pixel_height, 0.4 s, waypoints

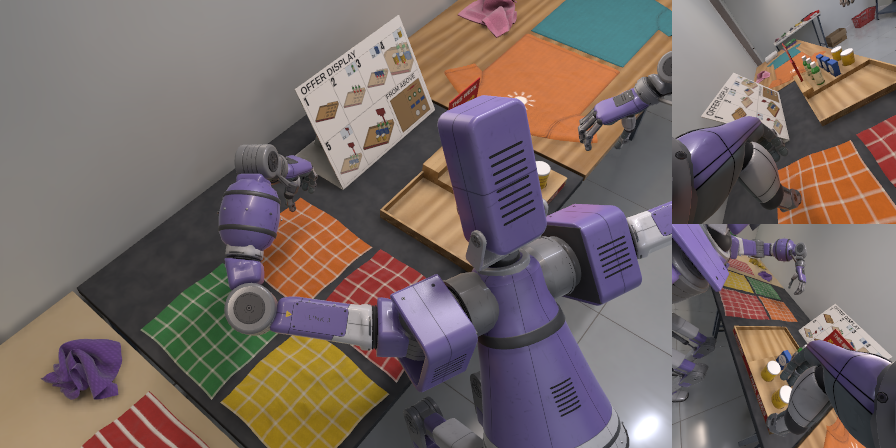R 581 1022 1073, 1 100 -2, -100 1 5, 51, tips 15 14 124, 21 80 125, 4 80 125, -12 81 122. L -115 1071 974, 1 100 0, -53 0 -85, 51, tips 15 -14 124, 21 -80 125, 4 -80 125, -12 -81 122. Base. Camera 1256, -2 77 64, 100 3 0

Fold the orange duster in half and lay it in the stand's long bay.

R537156230502480502501t500500500i500500500m500500500r500500500 L276201124501514500501t500500500i500500500m500500500r500499500 B500500500
